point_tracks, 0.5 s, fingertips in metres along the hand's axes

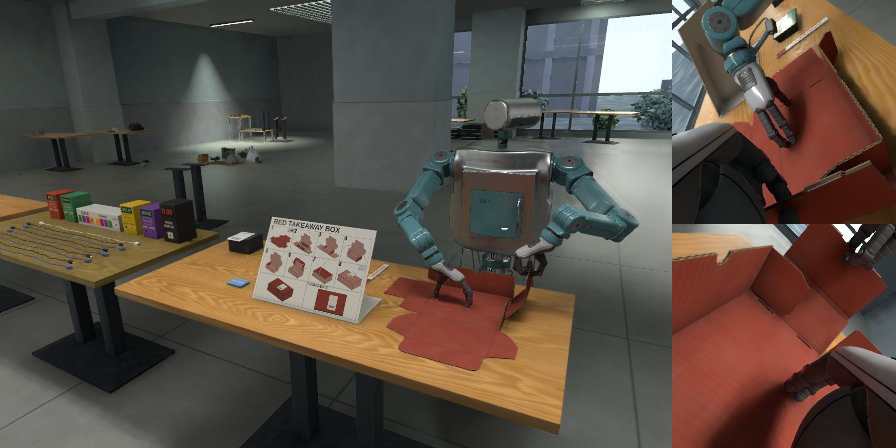R 394 254 1486, 4 96 27, 83 11 -54, 96, tips 16 -9 123, 21 106 124, 4 105 126. L 603 169 1380, 9 96 28, 97 -2 -22, 0, tips 16 -34 107, 20 -48 106, 6 -44 65. Base. Camera 1451, -3 -96 -29
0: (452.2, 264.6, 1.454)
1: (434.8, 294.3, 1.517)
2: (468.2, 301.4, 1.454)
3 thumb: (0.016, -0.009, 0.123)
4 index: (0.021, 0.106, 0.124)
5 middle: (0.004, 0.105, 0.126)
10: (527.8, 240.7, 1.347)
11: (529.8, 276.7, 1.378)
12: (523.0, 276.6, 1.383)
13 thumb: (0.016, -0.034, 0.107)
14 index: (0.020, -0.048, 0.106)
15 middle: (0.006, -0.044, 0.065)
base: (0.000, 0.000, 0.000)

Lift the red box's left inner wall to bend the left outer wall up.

0: (452.1, 267.4, 1.457)
1: (435.5, 296.4, 1.521)
2: (465.2, 303.7, 1.465)
3 thumb: (0.015, -0.008, 0.123)
5 middle: (0.005, 0.097, 0.127)
10: (495.7, 238.7, 1.383)
11: (511.4, 271.0, 1.402)
12: (505.1, 272.9, 1.408)
13 thumb: (0.019, -0.047, 0.098)
14 index: (0.023, -0.034, 0.095)
15 middle: (0.006, -0.045, 0.063)
